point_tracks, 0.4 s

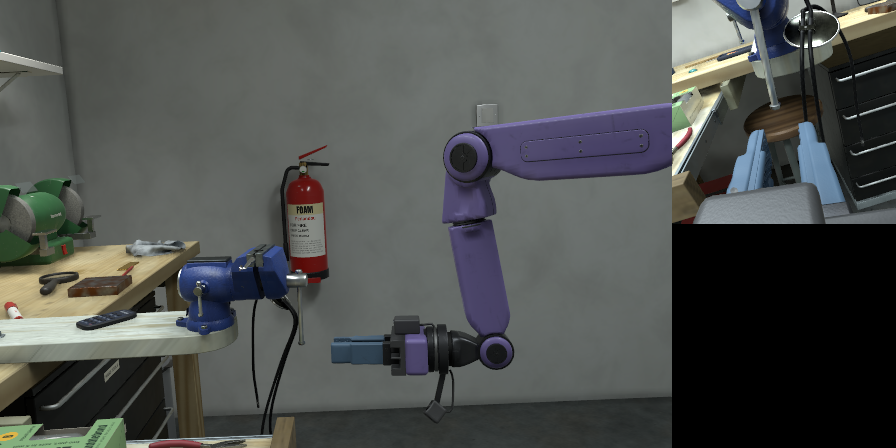R 7 182 856, -99 3 12, 12 -4 99, 24. Camera 1135, -5 -99 -14
0: (423.8, 348.1, 0.842)
1: (338.2, 352.7, 0.834)
2: (341.7, 345.0, 0.878)

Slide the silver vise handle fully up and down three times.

0: (390.9, 348.8, 0.841)
1: (305.1, 353.1, 0.835)
2: (310.4, 345.3, 0.878)
